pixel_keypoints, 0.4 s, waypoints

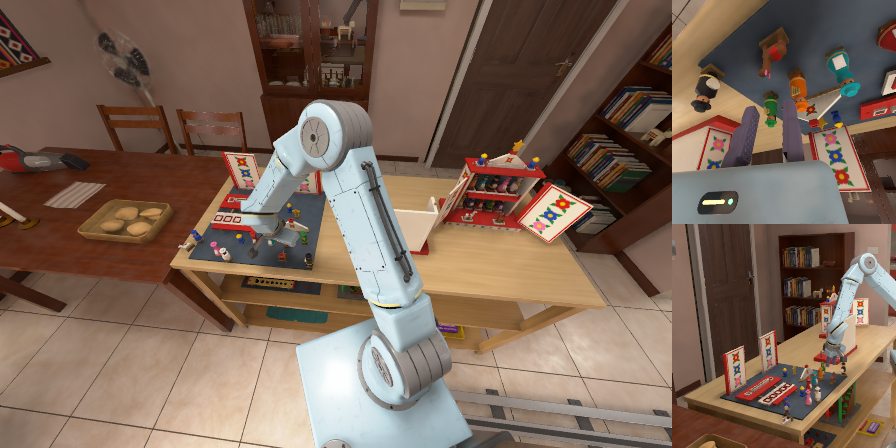R -184 55 764, 11 44 89, -91 -31 27, 29. Base. Head -19 49. Camera 711, 0 -65 -76

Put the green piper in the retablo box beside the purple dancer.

R448508540469512550456507545 B500500500
